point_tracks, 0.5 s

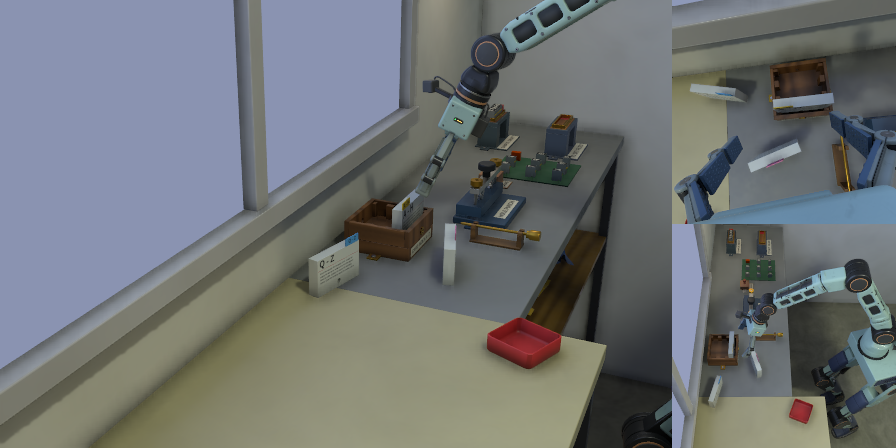R 180 -84 1703, -37 80 47, 29 -38 88, 138. Base. Camera 1551, 0 -92 -39
0: (454.3, 127.4, 1.646)
1: (419.5, 194.4, 1.633)
2: (435.2, 166.9, 1.772)
base: (0.000, 0.000, 0.000)

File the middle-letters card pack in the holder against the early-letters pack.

0: (476.9, 157.6, 1.616)
1: (448.1, 228.1, 1.593)
2: (449.3, 196.9, 1.737)
